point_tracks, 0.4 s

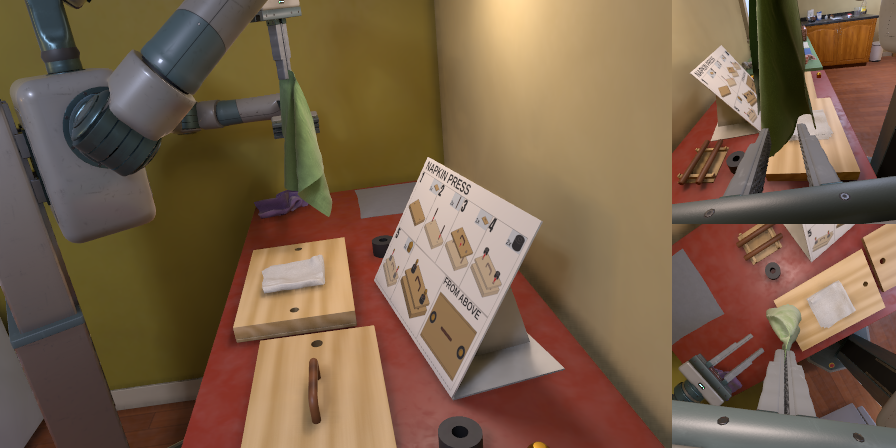R -118 -347 1209, 13 92 36, -58 37 -73, 2. L -89 -186 1370, 17 66 -73, -98 15 -9, 37. Base. Camera 565, -14 -92 -36
0: (274.7, 17.4, 1.166)
1: (286.8, 72.1, 1.217)
2: (280.7, 73.6, 1.201)
10: (295.5, 127.9, 1.458)
11: (290.0, 153.4, 1.367)
12: (311.5, 150.3, 1.372)
base: (0.000, 0.000, 0.000)

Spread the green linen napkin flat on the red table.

0: (274.7, 17.4, 1.166)
1: (286.5, 72.1, 1.217)
2: (280.9, 73.5, 1.202)
10: (285.4, 137.2, 1.445)
11: (276.6, 162.3, 1.352)
12: (298.6, 162.4, 1.361)
